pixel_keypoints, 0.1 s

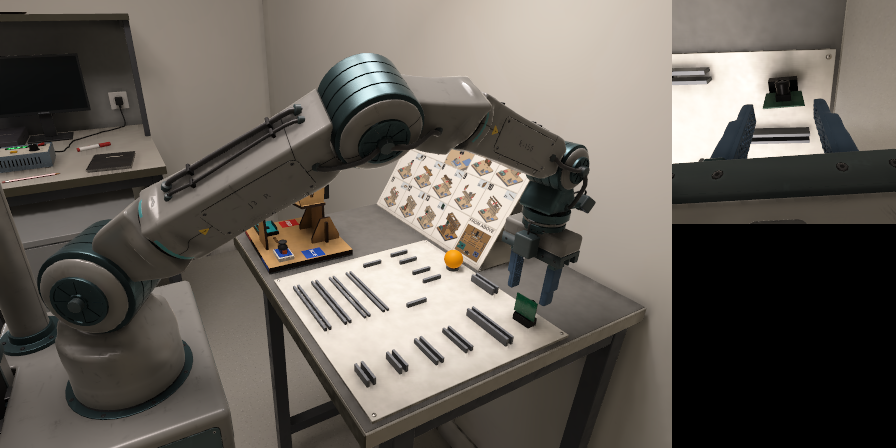R 334 111 759, 1 90 43, 50 37 -78, 54. Base. Camera 1370, -1 -90 -43

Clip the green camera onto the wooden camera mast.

R704503502674581502710612502 B500500500
